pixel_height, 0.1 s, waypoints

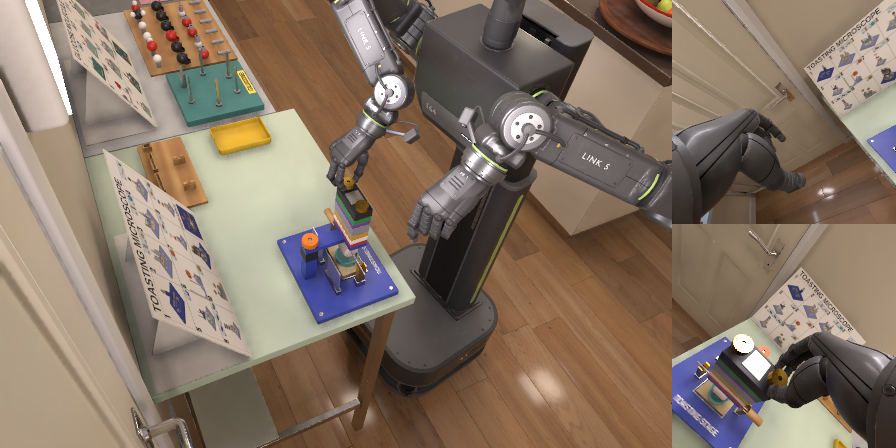R 76 797 788, 1 100 0, -84 1 -54, 18, tips 14 23 104, 20 54 105, 5 54 105, -8 34 48, -18 34 44. L 183 626 528, 0 100 0, 84 0 55, 33, tips 13 -8 105, 12 -70 105, 5 -37 62, -9 -34 56, -18 -33 50. Base. Camera 1046, 5 76 64, 100 -6 0

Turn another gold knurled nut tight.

R347180250500544501486t502516495i499491498m500495497r500500500l500500500 L429228419500500500499t500500500i500500500m500500500r500500500l501500499 B500500500
